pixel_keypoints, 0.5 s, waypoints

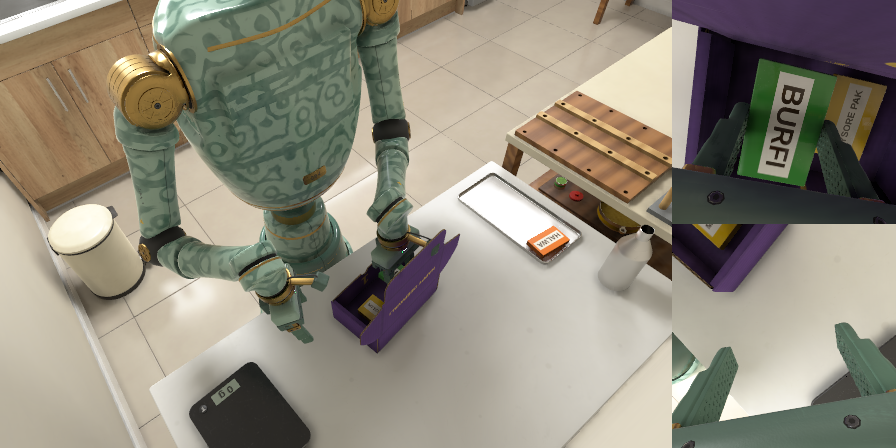R -65 187 947, 31 56 77, 19 75 -63, 80. L 148 120 1077, 20 71 68, -69 59 -41, 54. Base. Camera 1001, -7 -63 -77

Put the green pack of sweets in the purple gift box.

R443596501463605501470671500 L556546547553611545572583541 B500500500
